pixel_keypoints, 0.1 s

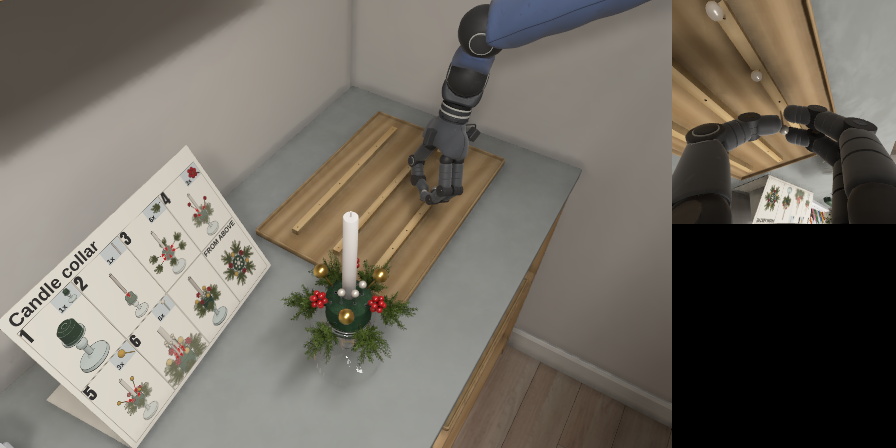R 191 -60 1187, -21 83 52, 45 55 -70, 3, tips 0 -15 159, 15 9 159, -15 13 161. Base. Camera 898, 0 -68 -73

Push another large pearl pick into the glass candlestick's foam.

R606379499586452497590458501t500502499i500500500m500498499 B500500500
